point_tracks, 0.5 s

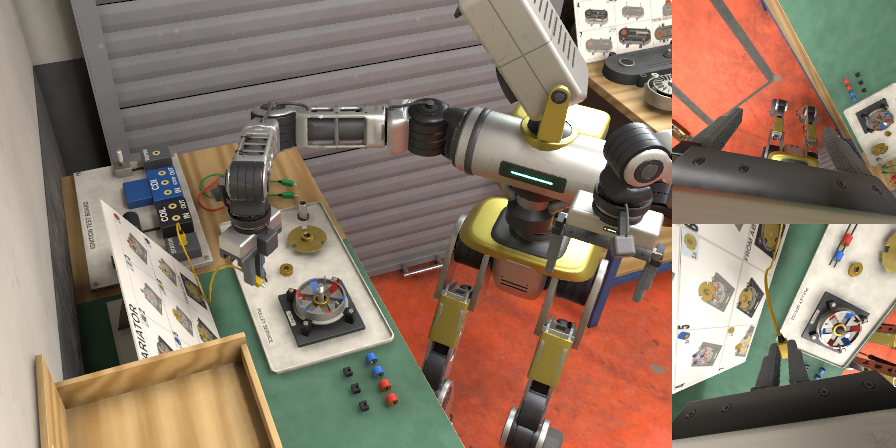R -145 88 1260, -3 75 66, 54 -54 64, 12. L 361 74 997, 0 75 66, -89 -31 35, 110. Base. Camera 1096, 0 -75 -66
0: (249.5, 221.9, 1.181)
1: (247.2, 278.5, 1.250)
2: (258.3, 267.9, 1.270)
10: (616.2, 210.1, 0.919)
11: (547.4, 260.8, 1.020)
12: (641.8, 291.9, 0.975)
base: (0.000, 0.000, 0.000)

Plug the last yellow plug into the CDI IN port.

0: (225.7, 169.4, 1.246)
1: (216.3, 221.0, 1.321)
2: (220.7, 214.3, 1.336)
10: (616.0, 209.9, 0.919)
11: (547.2, 260.7, 1.020)
12: (641.6, 291.7, 0.975)
